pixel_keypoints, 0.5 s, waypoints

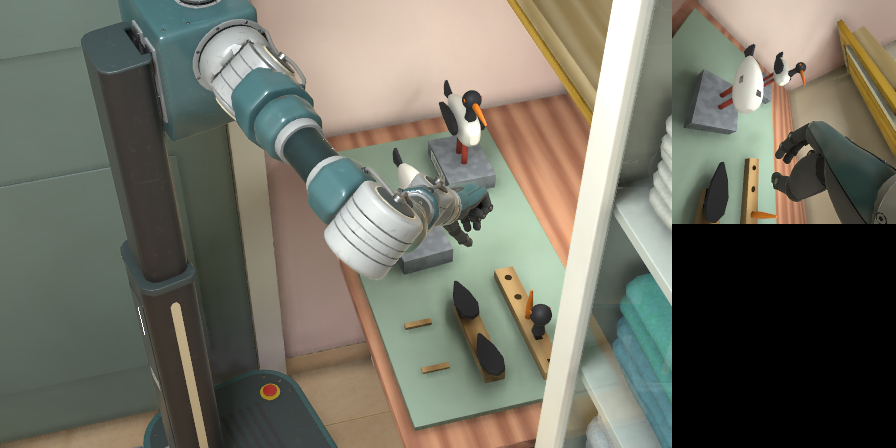R 231 14 1840, 42 64 64, 27 -76 59, 19, tips 15 30 124, 24 63 125, 6 64 125, -10 40 66, -22 39 59. Base. Camera 2290, -3 -71 -70

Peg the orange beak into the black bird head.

R700498495691589494698564498t500499500i500501500m500500500r500500501l500500500 B500500500
